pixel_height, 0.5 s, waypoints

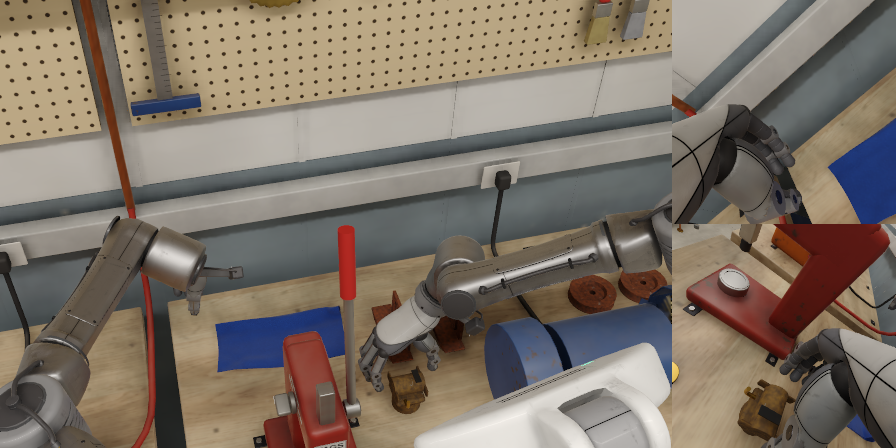R 116 1101 852, 14 99 1, -97 14 -20, 79, tips 11 3 134, 25 98 135, 7 98 135, -12 99 131. L -243 1035 962, -4 100 1, 17 2 -99, 26, tips 15 -30 134, 25 -71 136, 7 -72 135, -11 -72 131. Camera 1185, 0 67 74, 100 0 0

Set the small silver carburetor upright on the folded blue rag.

R405382060501501500501t500500500i500501500m500500500r500500500 L194298150500500500501t500500500i500500500m500500500r500500500
